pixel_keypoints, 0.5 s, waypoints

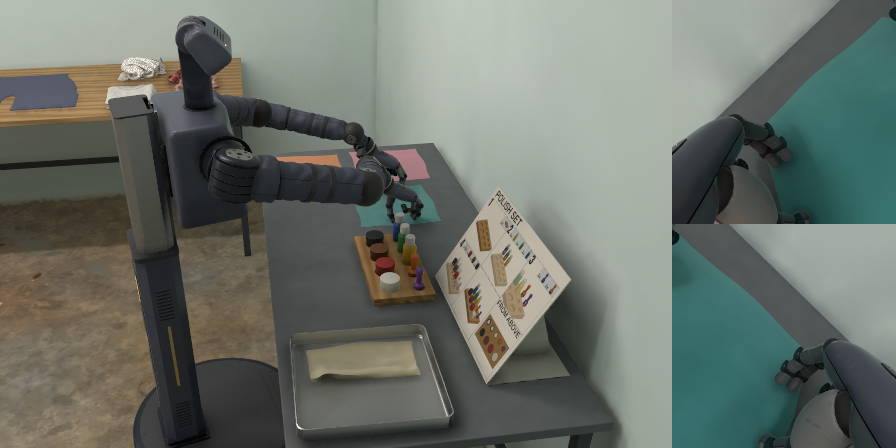R 206 -22 2122, 9 85 51, 96 -21 19, 49, tips 15 15 124, 24 79 126, 6 79 126, -10 40 66, -21 39 59. L 175 -123 2295, 9 86 51, -100 9 2, 50, tips 15 -14 125, 23 -79 125, 6 -79 126, -10 -40 66, -21 -39 59. Base. Camera 1070, -1 -86 -50

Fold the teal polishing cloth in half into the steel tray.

R567438502561492503576487501t500500500i500489500m500488500r500500500l500500500 L553395502546446502562443502t500499500i500510500m500510500r500500500l500500500 B500500500
